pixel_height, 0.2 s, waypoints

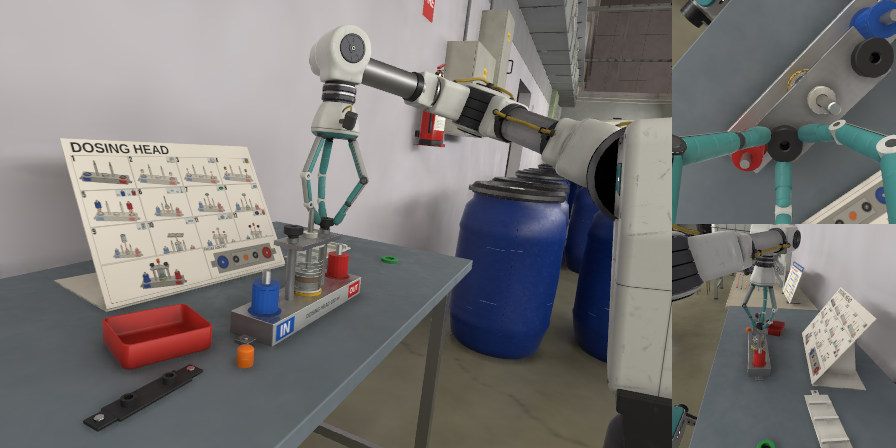R -6 146 806, -2 100 -4, -97 -1 24, 27, tips 0 -19 199, 19 10 199, -16 9 199. Base. Camera 308, 2 19 98, 100 -9 0

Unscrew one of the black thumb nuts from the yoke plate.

R324214168499550498501t500500500i501501500m499501500 B500500500
